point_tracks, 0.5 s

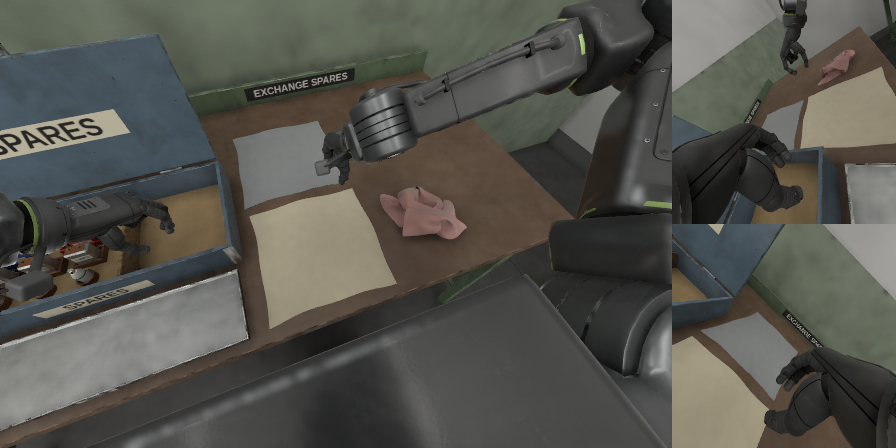R 2 -104 498, -3 49 87, -39 -81 44, 32, tips 13 17 104, 20 61 105, 5 62 105, -8 34 56, -18 32 50. L -292 22 407, 4 46 89, -53 76 -37, 30, tips 12 -17 104, 19 -61 105, 5 -60 105, -8 -33 55, -18 -33 50. Base. Head -20 58. Camera 540, 0 -53 -85
0: (338.8, 118.4, 0.394)
1: (341.5, 179.7, 0.487)
2: (331.2, 160.7, 0.510)
3: (0.013, 0.017, 0.104)
4: (0.020, 0.061, 0.105)
5: (0.005, 0.062, 0.105)
6: (-0.008, 0.034, 0.056)
7: (-0.018, 0.032, 0.050)
10: (85.0, 194.5, 0.301)
11: (140.8, 249.0, 0.397)
12: (165.9, 224.5, 0.416)
13: (0.012, -0.017, 0.104)
14: (0.019, -0.061, 0.105)
15: (0.005, -0.060, 0.105)
16: (-0.008, -0.033, 0.055)
17: (-0.018, -0.033, 0.050)
base: (0.000, 0.000, 0.000)
head: (-0.347, 1.013)

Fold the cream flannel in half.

0: (338.3, 118.4, 0.393)
1: (341.4, 179.8, 0.487)
2: (330.8, 160.5, 0.510)
3: (0.012, 0.017, 0.104)
7: (-0.018, 0.032, 0.049)
10: (84.6, 194.6, 0.301)
11: (140.6, 249.0, 0.398)
12: (165.6, 224.5, 0.416)
13: (0.012, -0.018, 0.104)
14: (0.019, -0.060, 0.105)
15: (0.005, -0.061, 0.105)
17: (-0.017, -0.033, 0.049)
base: (0.008, -0.072, -0.002)
